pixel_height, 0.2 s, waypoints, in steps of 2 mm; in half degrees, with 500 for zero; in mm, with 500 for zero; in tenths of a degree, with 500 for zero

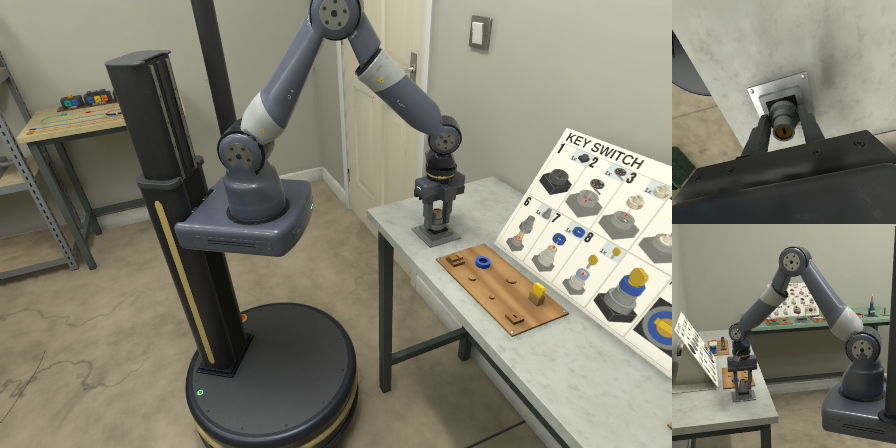R 215 575 870, 0 100 0, 92 0 38, 40. Base. Camera 1417, -3 55 84, 100 6 0

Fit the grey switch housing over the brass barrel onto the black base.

R436220420500500500494 B500500500
